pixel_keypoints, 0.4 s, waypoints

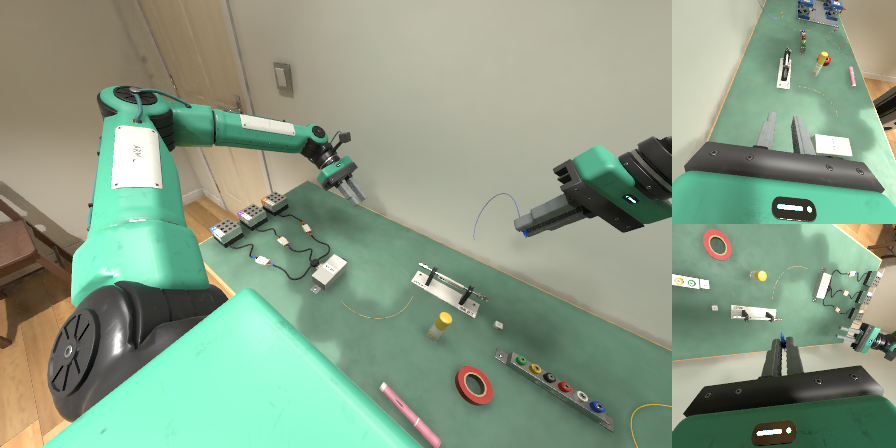R 307 3 357, -38 46 80, -87 -48 -14, 8. L 64 -70 635, 62 78 -1, -65 52 -55, 23. Base. Camera 554, 0 -74 -68

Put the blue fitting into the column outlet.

R682396726618474638611471626 L495413500 B500500500
